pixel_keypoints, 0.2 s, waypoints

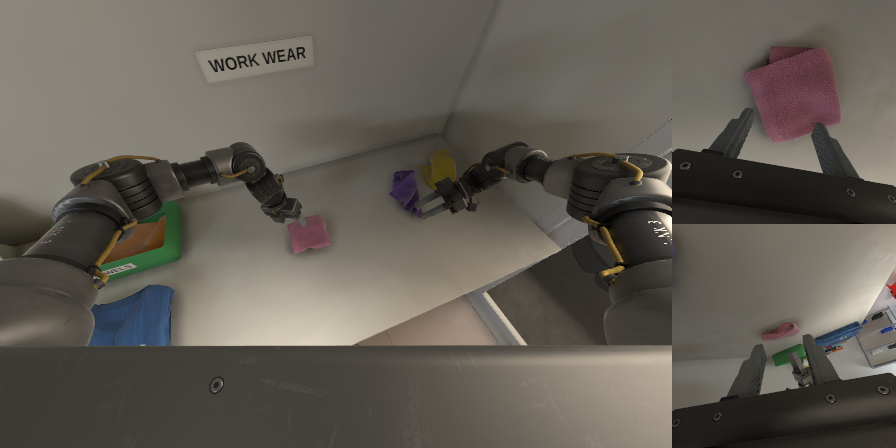R 286 -47 748, -77 46 43, 7 74 -67, 45. L -149 -8 772, 20 45 87, 96 11 -27, 70. Base. Head 0 56. Camera 746, 0 -56 -83

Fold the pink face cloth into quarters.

R620449501 L438462520465489517442495506 B500500500
